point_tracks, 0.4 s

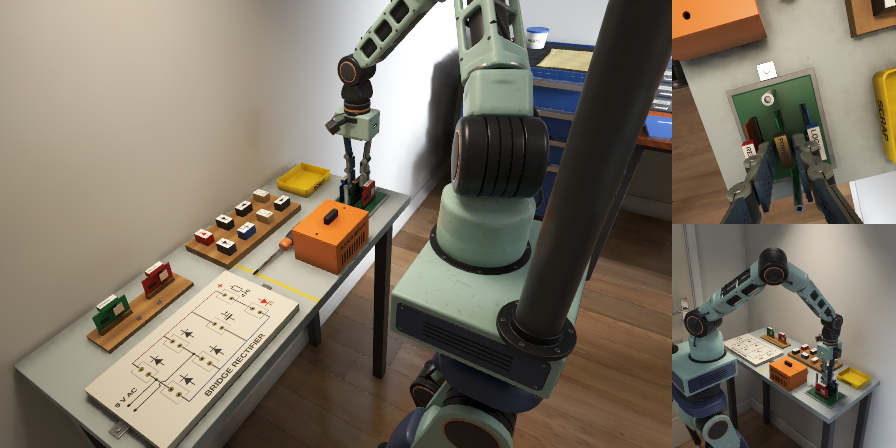R 56 -124 1136, 3 80 60, -85 -29 44, 23. Base. Camera 655, -4 -81 -59
0: (356.2, 133.4, 1.065)
1: (363.5, 177.7, 1.127)
2: (349.3, 173.7, 1.146)
base: (0.000, 0.000, 0.000)

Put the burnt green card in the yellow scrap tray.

0: (356.2, 134.2, 1.066)
1: (359.6, 177.3, 1.133)
2: (353.0, 175.4, 1.142)
